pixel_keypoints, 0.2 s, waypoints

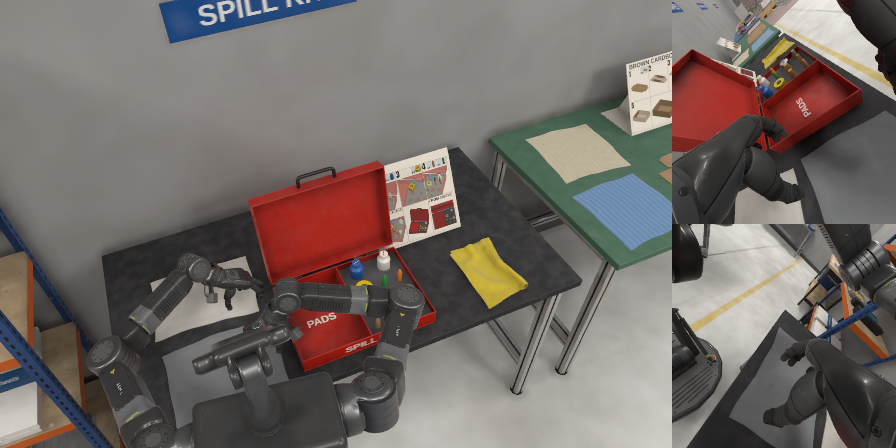R -201 362 1506, 6 70 71, -91 33 -25, 78, tips 15 0 125, 24 93 126, 6 93 126, -10 40 66, -22 39 59. L -271 230 1640, 5 70 72, -91 32 -25, 78, tips 15 0 125, 24 -93 126, 7 -93 126, -10 -40 66, -21 -39 60. Base. Camera 1484, -5 -70 -71

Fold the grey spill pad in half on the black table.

R419659500442686499411705501t500500500i500500500m500500500r500500500l501500500 L401576500395621501423606499t500500500i500500500m500500500r500500499l500500500 B498540493
